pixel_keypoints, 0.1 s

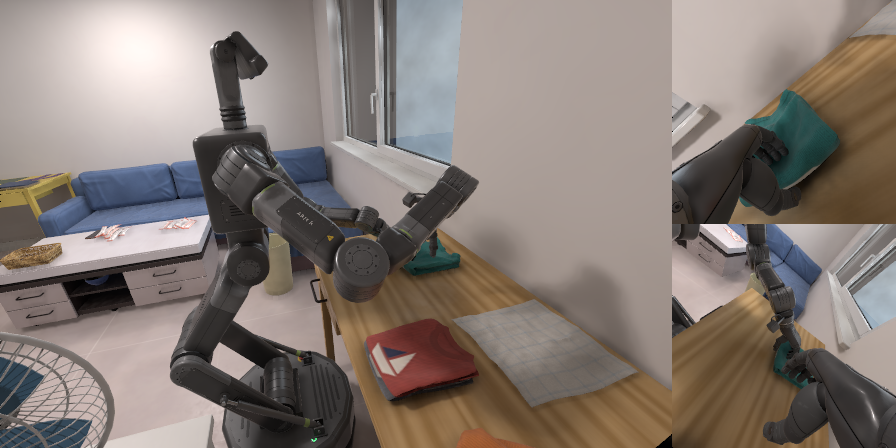R 246 57 839, 7 92 39, -17 -37 91, 73, tips 15 3 124, 21 90 125, 4 91 125, -13 91 122, -27 91 108. L 251 132 1136, 21 89 41, -95 28 -12, 48, tips 15 -15 124, 21 -78 125, 4 -78 126, -12 -79 122, -28 -80 109. Base. Camera 1362, -7 -92 -39

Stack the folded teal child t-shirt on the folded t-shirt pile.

R589468500596542495579518504t500500500i500500500m500501500r500500500l500501500 L562509501558555501573548500t500497500i500502500m500502500r500502500l500503500 B500500500
